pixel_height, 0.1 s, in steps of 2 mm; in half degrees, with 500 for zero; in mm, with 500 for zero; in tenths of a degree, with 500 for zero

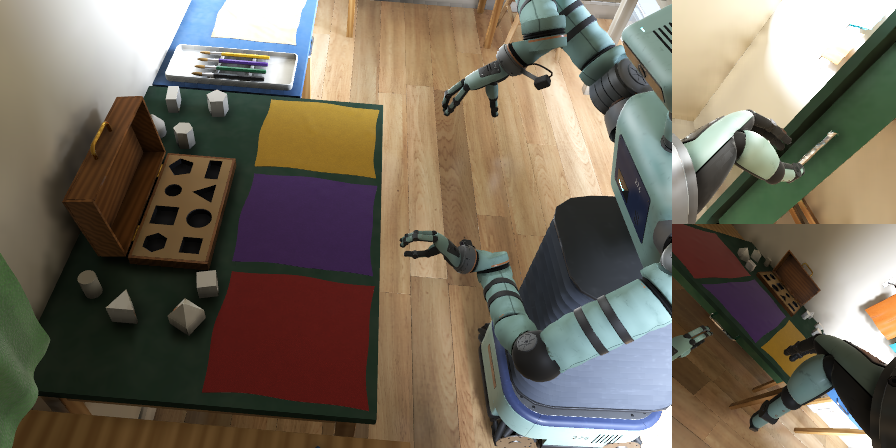R 315 727 935, 0 100 0, -100 0 3, 81, tips 13 -10 103, 18 89 104, 3 90 105. L 207 984 775, -94 34 5, 33 94 -2, 31, tips 13 -18 105, 18 -61 105, 4 -62 105. Base. Camera 1728, 4 76 65, 100 -5 0

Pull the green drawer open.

R470111501 L397247371501501511492t500490498i500506499m500503500 B500500500
